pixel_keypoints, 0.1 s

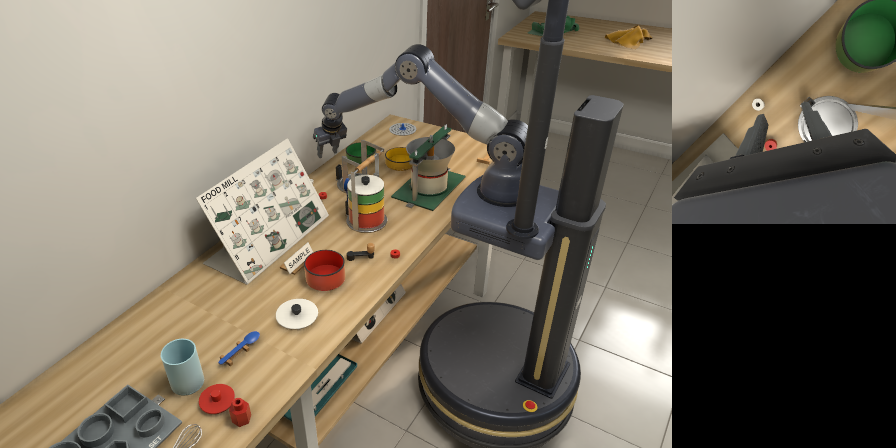R -31 -262 2155, -11 58 80, 88 -32 36, 51. Base. Camera 1182, -5 -81 -59

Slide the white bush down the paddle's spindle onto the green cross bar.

R486372508471410504485399510 B500500500
